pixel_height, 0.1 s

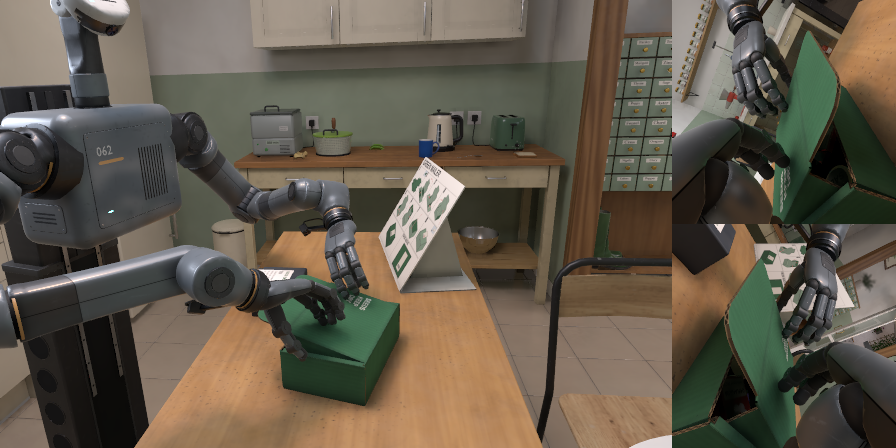R -53 417 714, 49 87 -3, 48 -24 84, 68, tips 17 8 125, 28 94 125, 6 92 125, -17 94 121. L 22 417 908, 40 87 -30, 19 24 95, 79, tips 17 1 124, 28 -94 125, 6 -95 125, -17 -95 121. Base. Camera 522, -1 30 95, 100 3 0

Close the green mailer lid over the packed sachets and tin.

R310337102487498502511t500491499i500501500m500503500r500501500 L352285102511502493500t500500500i500499500m500500500r500500500 B500500500
